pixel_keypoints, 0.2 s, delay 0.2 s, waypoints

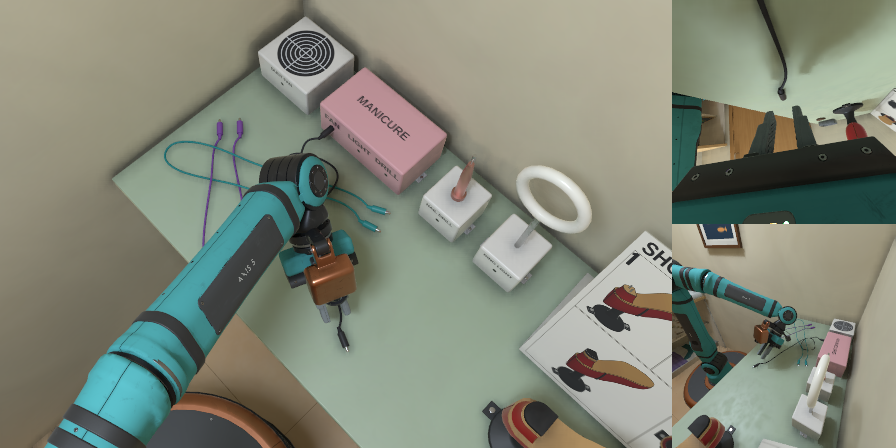R -2 139 959, 27 89 36, 93 -34 14, 24. Camera 1844, 0 -39 -92

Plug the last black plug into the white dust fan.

R484569524491671523518654523
